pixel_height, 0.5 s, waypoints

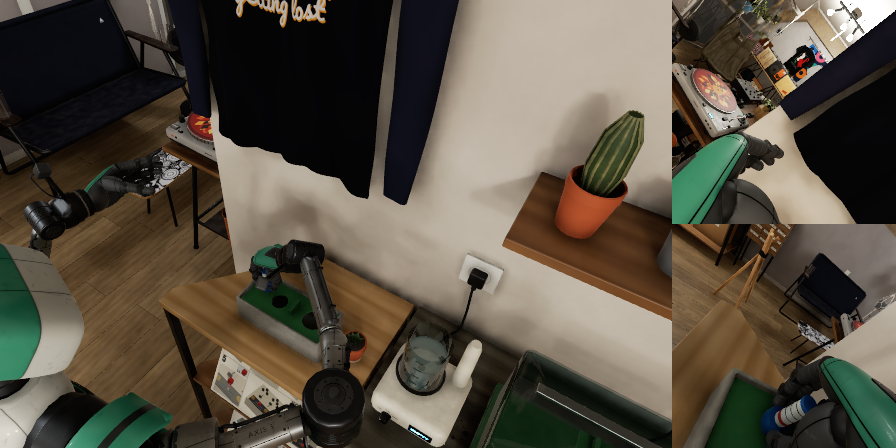R -129 898 705, -4 100 5, -74 -6 67, 21, tips 15 30 124, 24 66 125, 6 66 125, -9 40 62, -21 40 56. L -371 648 794, 98 -1 19, 19 -8 -98, 96, tips 15 12 123, 21 -106 124, 4 -106 125, -13 -107 122, -28 -104 102. Base. Camera 989, 3 70 71, 100 -4 0

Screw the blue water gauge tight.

R265282091499594500485t505535484i497481493m500483492r500501495l500501496 L152174341500500500500 B500500500
